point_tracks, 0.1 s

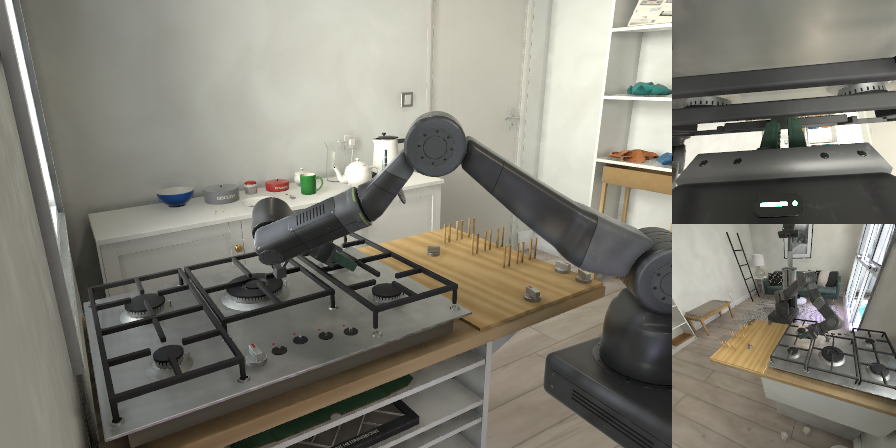R 29 91 1120, 72 44 54, -49 -24 84, 9. Base. Camera 519, -4 -95 -30
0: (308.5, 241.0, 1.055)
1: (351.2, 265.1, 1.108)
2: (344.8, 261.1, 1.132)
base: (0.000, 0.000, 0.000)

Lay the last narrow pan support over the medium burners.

0: (308.3, 245.8, 1.057)
1: (350.5, 268.0, 1.113)
2: (346.0, 265.2, 1.130)
